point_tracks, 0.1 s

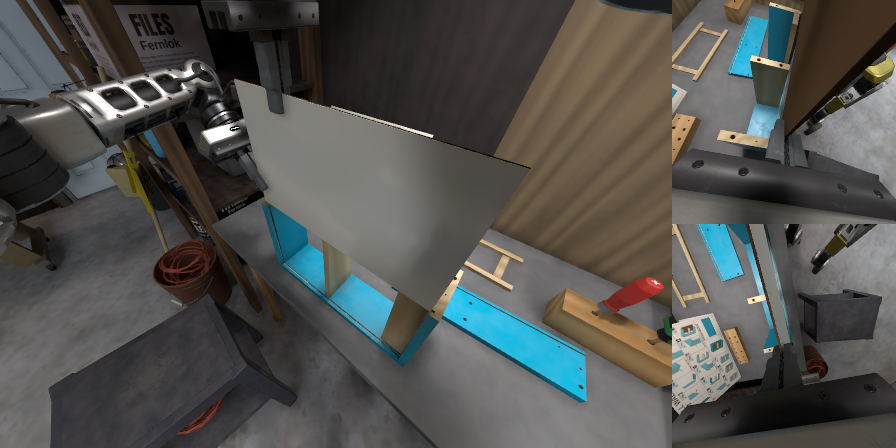R -74 -160 293, -1 72 70, -65 53 -55, 2. L -143 -82 449, 53 83 18, -65 53 -55, 3. Base. Head 0 44. Camera 543, 0 -72 -70
0: (257.4, -40.3, 0.209)
1: (285.1, 98.8, 0.299)
2: (271.7, 102.7, 0.287)
10: (227.1, 127.6, 0.427)
11: (259.1, 184.4, 0.443)
12: (268.3, 179.6, 0.455)
base: (0.000, 0.000, 0.000)
head: (0.000, 0.770)

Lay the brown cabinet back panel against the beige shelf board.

0: (259.6, -37.5, 0.208)
1: (286.3, 101.2, 0.298)
2: (274.2, 105.0, 0.287)
10: (226.6, 128.5, 0.426)
11: (259.9, 185.0, 0.443)
12: (268.0, 180.6, 0.454)
